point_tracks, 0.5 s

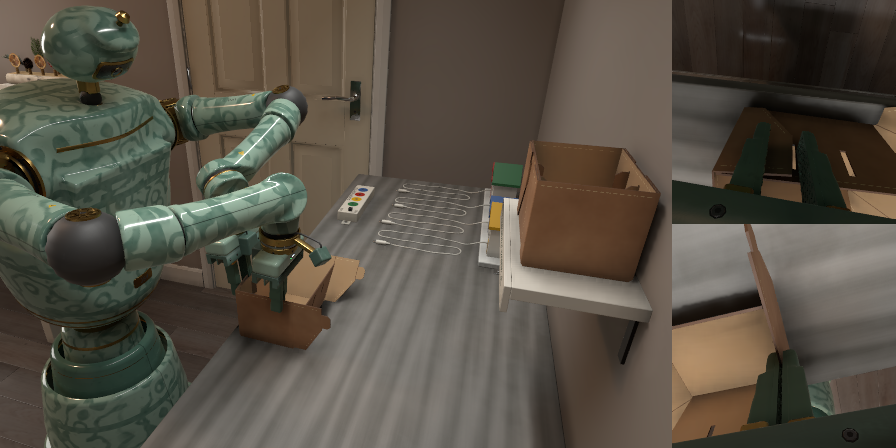R -105 144 864, -8 88 46, -33 41 -85, 1. L -184 120 939, 9 91 40, 41 -40 82, 25. Base. Camera 606, 1 -90 -44
0: (278.5, 245.1, 0.809)
1: (279.4, 299.3, 0.873)
2: (274.5, 305.7, 0.855)
10: (230.4, 228.3, 0.891)
11: (247.7, 278.3, 0.957)
12: (234.6, 289.7, 0.920)
base: (0.000, 0.000, 0.000)

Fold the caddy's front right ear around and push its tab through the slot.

0: (278.8, 244.8, 0.811)
1: (279.4, 299.5, 0.873)
2: (274.6, 305.5, 0.856)
10: (231.6, 228.1, 0.891)
11: (248.1, 277.5, 0.959)
12: (237.5, 289.4, 0.920)
